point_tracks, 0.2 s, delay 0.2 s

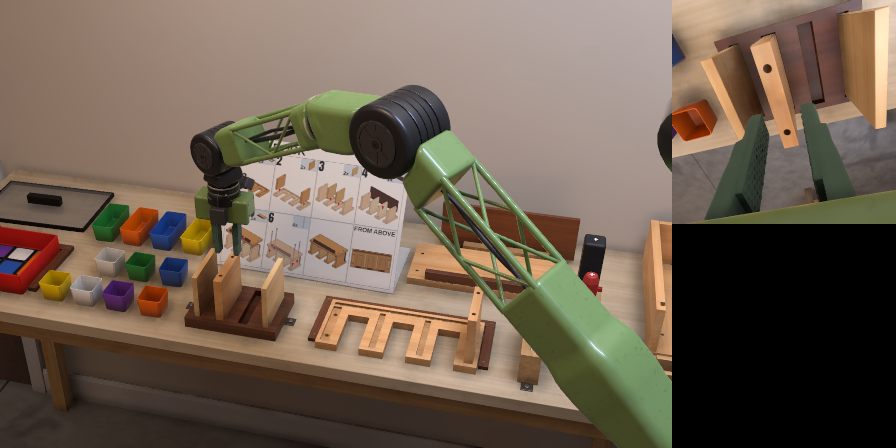R -223 59 1932, 0 85 52, 97 13 -21, 29. Base. Camera 1224, 1 -85 -53
0: (223.7, 201.5, 1.869)
1: (216.2, 249.9, 1.937)
2: (238.7, 253.2, 1.926)
base: (0.000, 0.000, 0.000)

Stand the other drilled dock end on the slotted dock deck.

0: (220.8, 200.7, 1.869)
1: (213.2, 249.0, 1.938)
2: (235.6, 252.3, 1.927)
